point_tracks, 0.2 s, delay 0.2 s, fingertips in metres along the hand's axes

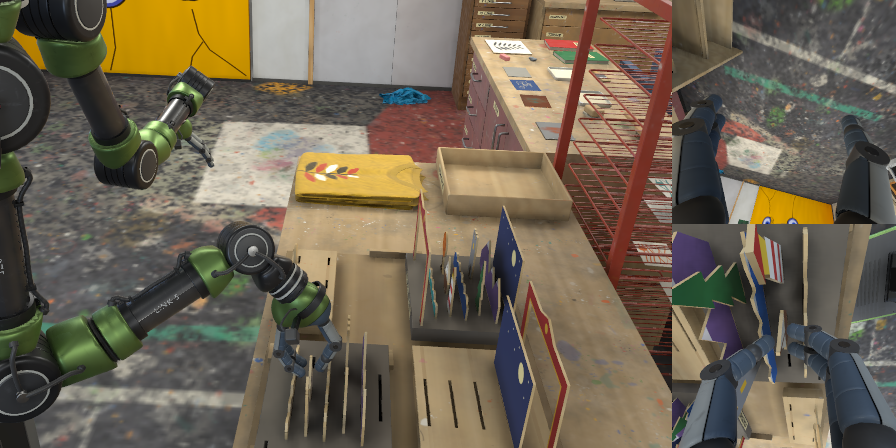R -45 225 1119, 8 87 49, -100 5 7, 14, tips 0 -19 145, 12 12 147, -12 11 147. L -403 -156 1816, 3 73 68, -98 16 -13, 126, tips 0 75 145, 12 -74 147, -12 -74 147. Camera 845, 4 -88 -48
0: (299.5, 302.0, 1.061)
1: (317.5, 362.2, 1.118)
2: (296.8, 362.9, 1.121)
3 thumb: (0.000, -0.019, 0.145)
4 index: (0.012, 0.012, 0.147)
5 middle: (-0.012, 0.011, 0.147)
10: (172.2, 125.1, 1.735)
11: (152.5, 167.5, 1.807)
12: (208.8, 159.0, 1.826)
13 thumb: (0.000, 0.075, 0.145)
14 index: (0.012, -0.074, 0.147)
15 middle: (-0.012, -0.074, 0.147)

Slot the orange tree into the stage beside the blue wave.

0: (297.1, 248.4, 1.054)
1: (315.2, 311.7, 1.112)
2: (294.5, 312.5, 1.114)
3 thumb: (0.000, -0.020, 0.145)
5 middle: (-0.012, 0.012, 0.146)
10: (172.2, 125.1, 1.735)
11: (152.5, 167.4, 1.807)
12: (208.9, 159.0, 1.826)
